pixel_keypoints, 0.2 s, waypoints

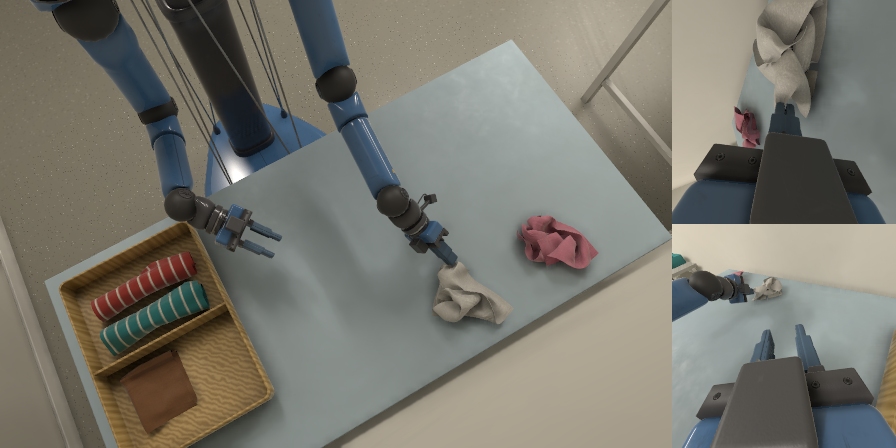R -147 50 1189, 90 41 15, -36 89 -28, 33. L 287 86 1295, 69 63 37, -47 0 88, 2. Base. Camera 1318, -4 -31 -95

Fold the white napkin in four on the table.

R388498500441515499432546500 L583501481609546484617547479 B500500500
